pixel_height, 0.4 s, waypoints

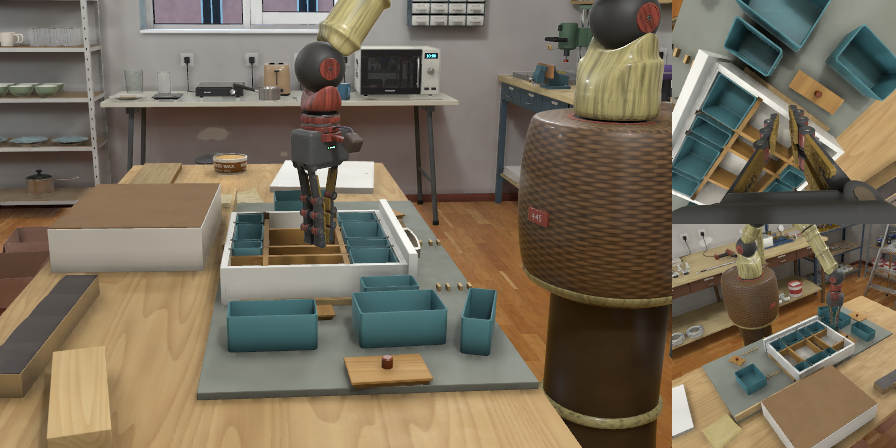R -24 369 1281, 0 100 1, -73 1 -69, 16. Base. Camera 509, 0 27 96, 100 0 0

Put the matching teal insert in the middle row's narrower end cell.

R296254133499449500500 B500500500
